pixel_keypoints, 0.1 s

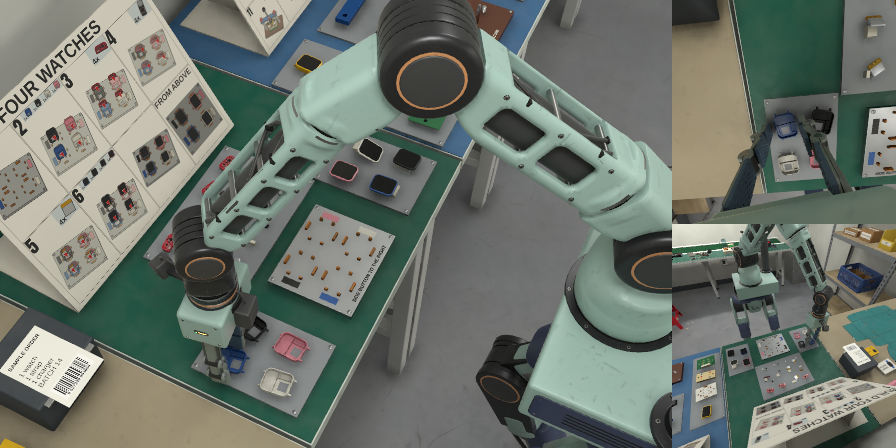R -151 182 1193, 0 57 82, 28 -79 55, 45. Base. Camera 1114, 0 -57 -82

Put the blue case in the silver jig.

R382628501384721501400660501 B500500500
